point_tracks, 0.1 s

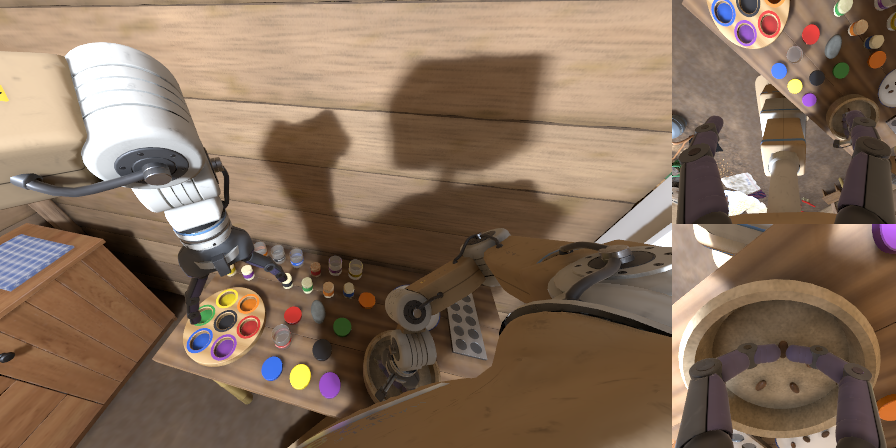R 146 409 588, 0 74 67, -68 -49 54, 4, tips 0 -11 129, 0 10 130. L -164 123 388, 0 74 67, 85 -35 39, 126, tips 0 75 146, 0 -74 147. Base. Head -32 42. Camera 742, 0 -74 -67
0: (399.5, 364.5, 0.507)
1: (394.4, 383.0, 0.582)
2: (386.9, 374.9, 0.595)
3: (0.000, -0.011, 0.129)
4: (0.000, 0.010, 0.130)
10: (215.5, 247.6, 0.308)
11: (280.0, 275.2, 0.417)
12: (193.9, 315.7, 0.359)
13: (0.000, 0.075, 0.146)
14: (0.000, -0.074, 0.147)
base: (0.000, 0.000, 0.000)
head: (-0.557, 0.732)

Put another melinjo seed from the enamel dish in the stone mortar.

0: (397.9, 368.3, 0.515)
1: (392.3, 385.6, 0.590)
2: (386.3, 378.8, 0.601)
3: (0.000, -0.008, 0.126)
4: (0.000, 0.003, 0.126)
10: (216.0, 247.6, 0.308)
11: (280.5, 275.2, 0.417)
12: (194.4, 315.7, 0.359)
base: (0.000, 0.000, 0.001)
